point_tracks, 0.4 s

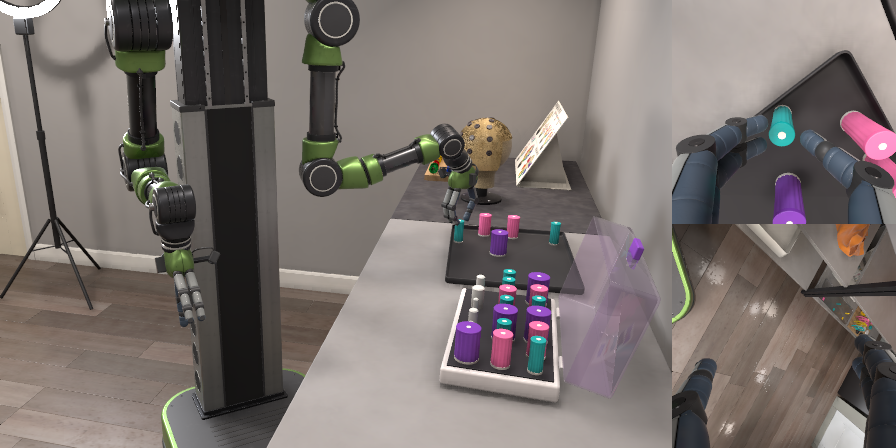R -301 191 1288, 21 97 -14, 37 -21 -91, 126, tips 0 -75 146, 12 74 147, -12 74 147. L 348 -19 1760, 0 94 33, 82 -19 54, 31, tips 0 25 146, 12 -24 147, -12 -23 147. Base. Camera 636, 0 -94 -33
0: (177.5, 259.3, 1.304)
1: (182.7, 318.9, 1.354)
2: (193.8, 313.6, 1.222)
3: (0.000, -0.075, 0.146)
4: (0.012, 0.074, 0.147)
5: (-0.012, 0.074, 0.147)
10: (462.4, 174.6, 1.720)
11: (465.9, 214.5, 1.774)
12: (452.8, 217.9, 1.746)
13: (0.000, 0.025, 0.146)
14: (0.012, -0.024, 0.147)
15: (-0.012, -0.023, 0.147)
base: (0.000, 0.000, 0.000)

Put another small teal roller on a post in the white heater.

0: (177.5, 259.2, 1.305)
1: (182.7, 318.9, 1.354)
2: (193.8, 313.5, 1.222)
10: (462.2, 178.6, 1.723)
11: (465.8, 218.3, 1.777)
12: (452.8, 221.7, 1.750)
13: (0.000, 0.024, 0.146)
